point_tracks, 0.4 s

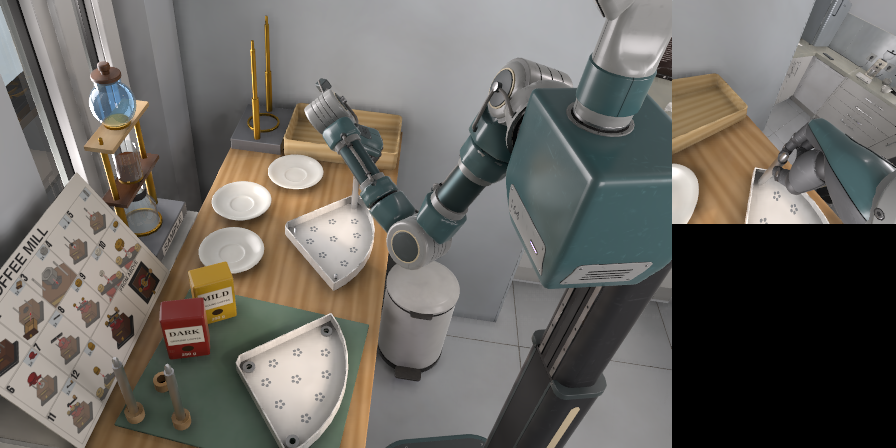R 54 -151 1368, -13 53 84, 96 -14 23, 3, tips 16 34 124, 16 59 125, 7 45 63, -10 43 56, -22 42 51. Base. Camera 993, 5 -73 -69
0: (366.6, 125.1, 1.267)
1: (353.1, 159.7, 1.365)
2: (362.5, 158.5, 1.371)
3: (0.016, 0.034, 0.124)
4: (0.016, 0.059, 0.125)
5: (0.007, 0.045, 0.063)
6: (-0.010, 0.043, 0.056)
7: (-0.022, 0.042, 0.051)
base: (0.000, 0.000, 0.000)

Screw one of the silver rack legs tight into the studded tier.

0: (363.6, 126.1, 1.268)
1: (352.6, 160.8, 1.367)
2: (360.8, 160.2, 1.370)
3: (0.017, 0.048, 0.119)
4: (0.018, 0.045, 0.120)
6: (-0.010, 0.043, 0.055)
